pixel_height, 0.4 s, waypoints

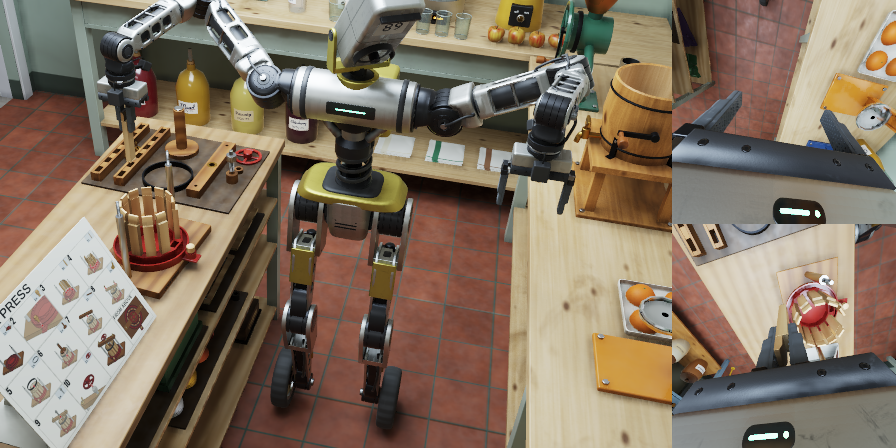R -473 943 1635, -1 100 0, 96 1 -29, 13. L 440 846 1233, 0 100 0, 98 0 -21, 110. Base. Camera 1273, 3 60 80, 100 -5 0

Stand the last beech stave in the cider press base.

R152150319500501500487 L529202427500500500500 B500500500
